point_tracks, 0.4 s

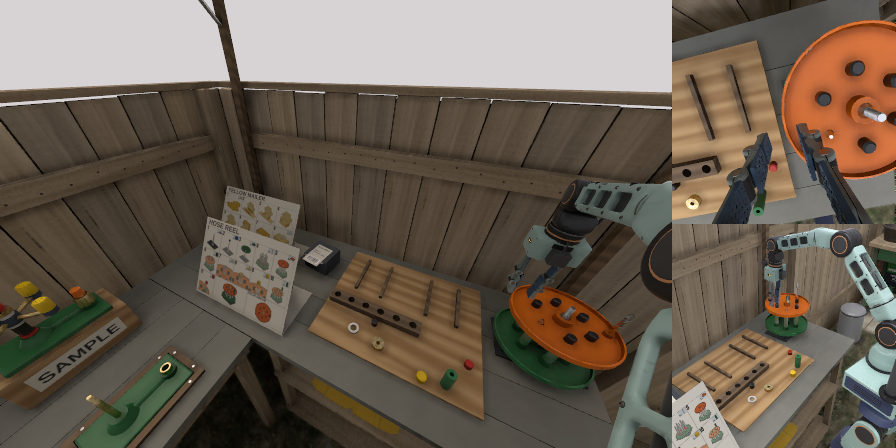R 516 175 619, 0 81 58, 91 25 -34, 35. Base. Camera 727, 0 -82 -57
0: (545.7, 254.7, 0.550)
1: (510.0, 283.1, 0.629)
2: (533.9, 290.0, 0.610)
base: (0.000, 0.000, 0.000)

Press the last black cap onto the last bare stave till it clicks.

0: (500.5, 259.1, 0.567)
1: (471.4, 286.3, 0.645)
2: (493.5, 293.2, 0.626)
